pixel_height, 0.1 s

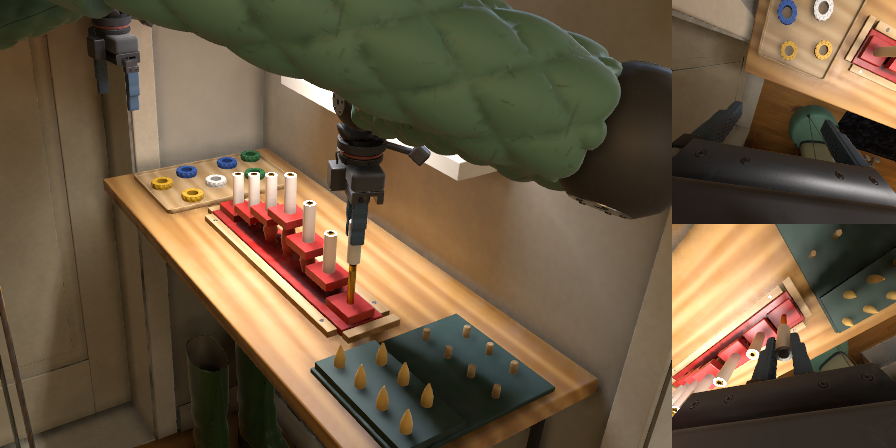R 56 528 978, 0 100 0, 20 0 -98, 19. L -392 462 1362, 0 100 0, 66 0 -75, 110. Base. Camera 684, 2 47 88, 100 -5 0

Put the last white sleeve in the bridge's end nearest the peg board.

R354233153500500500499 L117094222 B500500500
